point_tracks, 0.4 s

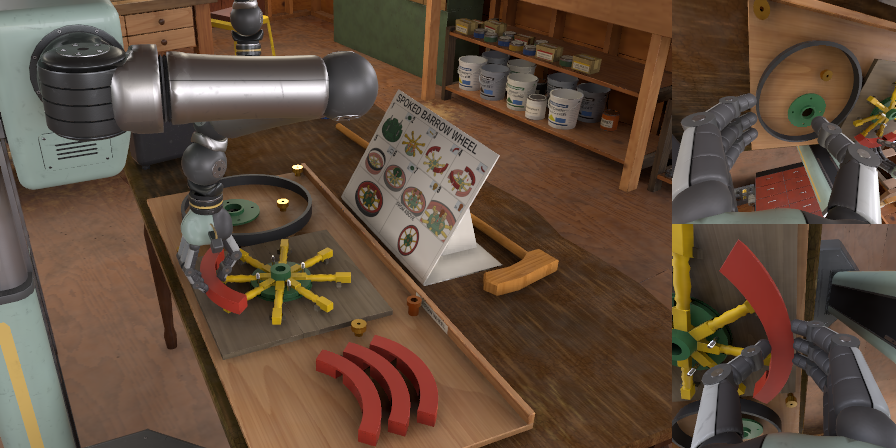R -238 98 1334, -5 87 49, -91 17 -39, 23, tips 0 -23 144, 23 15 147, 0 17 146, -23 16 147. L -203 -258 1728, 3 96 27, 43 23 -87, 64, tips 0 42 145, 23 -39 147, 0 -39 147, -23 -39 147. Base. Camera 1587, 0 -87 -49
0: (205.8, 219.5, 1.275)
1: (219.3, 273.0, 1.342)
2: (197.0, 277.5, 1.326)
3: (0.000, -0.023, 0.144)
4: (0.023, 0.015, 0.147)
5: (0.000, 0.017, 0.146)
6: (-0.023, 0.016, 0.147)
10: (248.7, 66.6, 1.695)
11: (257.6, 118.8, 1.691)
12: (246.1, 115.3, 1.764)
13: (0.000, 0.042, 0.145)
14: (0.023, -0.039, 0.147)
15: (0.000, -0.039, 0.147)
16: (-0.023, -0.039, 0.147)
base: (0.000, 0.000, 0.000)

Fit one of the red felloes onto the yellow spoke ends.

0: (207.7, 221.5, 1.275)
1: (216.9, 275.5, 1.340)
2: (202.5, 278.5, 1.329)
3: (0.000, 0.000, 0.135)
4: (0.023, -0.002, 0.140)
5: (0.000, 0.006, 0.143)
6: (-0.023, 0.000, 0.140)
10: (248.6, 66.6, 1.696)
11: (257.6, 118.8, 1.691)
12: (246.0, 115.3, 1.765)
